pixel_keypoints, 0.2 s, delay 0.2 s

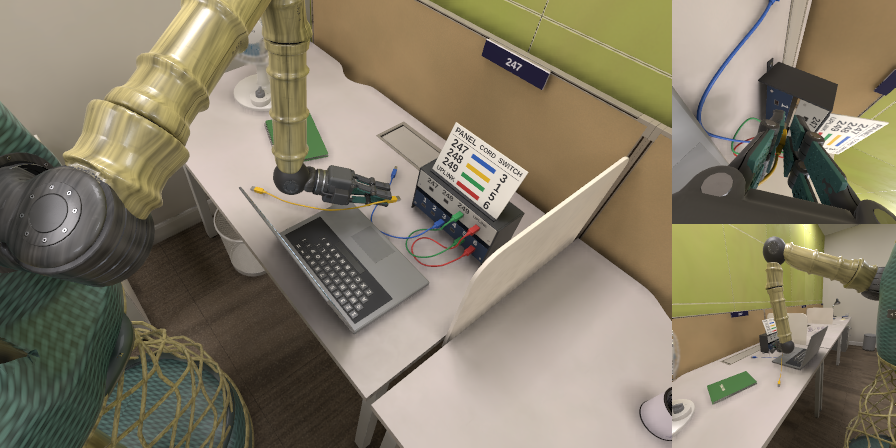R 116 -75 1088, 96 16 22, 27 -67 -70, 11. Base. Camera 895, 1 -63 -78

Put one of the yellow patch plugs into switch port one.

R512463507555478509558470517 B500500500
